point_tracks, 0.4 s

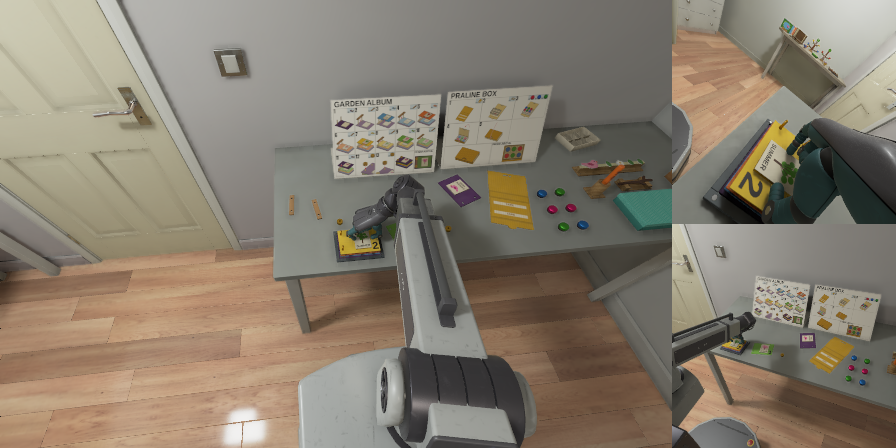R 90 48 982, -1 60 80, -99 9 -8, 22, tips 17 19 106, 15 79 110, 7 32 70, -8 28 64, -18 31 56. Base. Camera 864, 0 -57 -82
0: (366.2, 214.7, 0.887)
1: (369.0, 237.2, 0.984)
2: (356.4, 238.4, 0.981)
3: (0.017, 0.019, 0.106)
4: (0.015, 0.079, 0.110)
5: (0.007, 0.032, 0.070)
6: (-0.008, 0.028, 0.064)
7: (-0.018, 0.031, 0.056)
base: (0.000, 0.000, 0.000)

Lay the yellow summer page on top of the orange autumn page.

0: (366.1, 214.8, 0.888)
1: (369.8, 237.2, 0.985)
2: (355.8, 238.6, 0.981)
3: (0.017, 0.018, 0.107)
4: (0.014, 0.087, 0.114)
5: (0.007, 0.032, 0.071)
7: (-0.017, 0.031, 0.056)
